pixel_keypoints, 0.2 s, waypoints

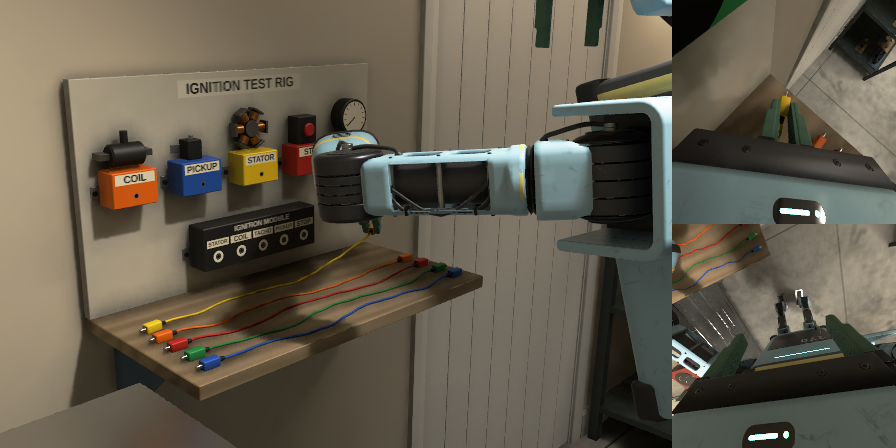R 365 -291 1173, 0 96 26, 81 -15 56, 110. L 71 4 1485, 19 57 80, 96 6 -27, 12. Camera 1383, 0 -96 -26

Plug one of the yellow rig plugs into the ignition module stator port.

R736121500 L533414472542472477533471473
